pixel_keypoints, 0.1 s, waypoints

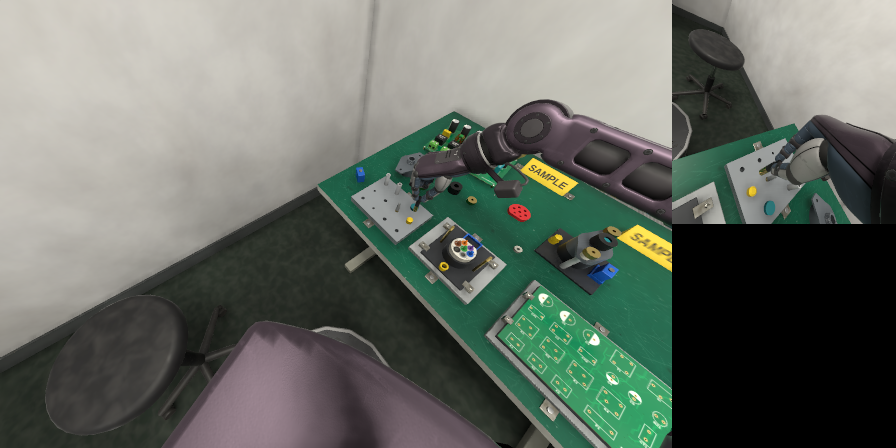R 173 -56 460, 0 54 84, -92 -33 21, 0, tips 12 32 105, 13 46 106, 5 37 57, -8 34 51, -18 33 47. Base. Camera 1255, 0 -54 -84

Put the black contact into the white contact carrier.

R668434431634501446623496446t500507498i501493498m500500500r500500500l500500500 B500500500
